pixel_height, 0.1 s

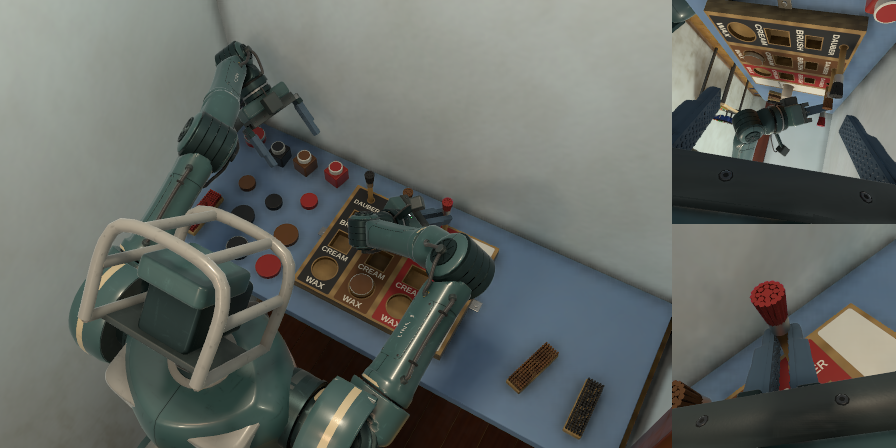R 134 1268 809, 77 47 42, 48 0 -88, 10. L -171 1169 936, 52 63 -58, 72 5 70, 110. Base. Camera 1369, -6 84 53, 100 7 0

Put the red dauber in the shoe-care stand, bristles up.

R442217096499500500490 L292144199 B500500500
